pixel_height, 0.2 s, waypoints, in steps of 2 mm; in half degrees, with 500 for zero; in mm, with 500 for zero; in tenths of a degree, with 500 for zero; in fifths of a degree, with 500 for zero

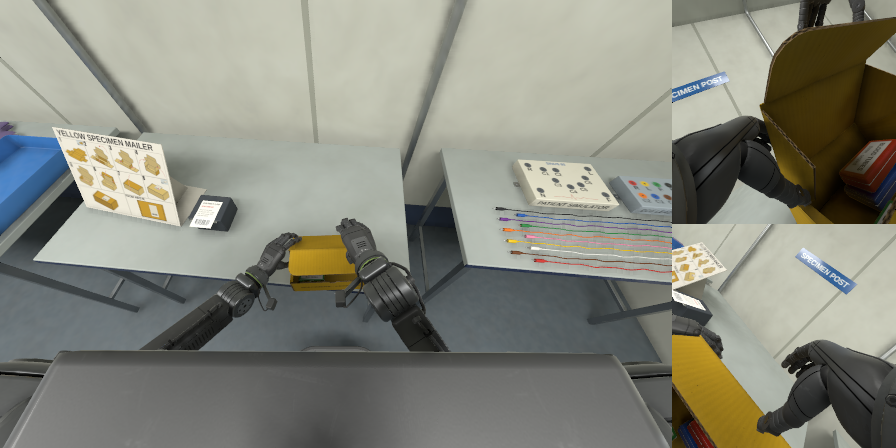R 23 495 259, -14 90 42, -29 -44 85, 66, tips 13 0 105, 18 78 105, 3 79 105, -11 78 103, -23 80 90. L -124 625 301, 50 69 53, -26 70 -67, 68, tips 14 -2 106, 18 -83 105, 3 -83 105, -10 -83 102, -23 -82 89. Base. Head 0 57. Camera 1527, 0 84 54, 100 0 0

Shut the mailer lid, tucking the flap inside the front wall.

R345242516499499500499t500501500i500500500m500500500r500500500l500500501 L294252447500500500512t496527491i500501500m500500500r500500500l500499500 B500500500
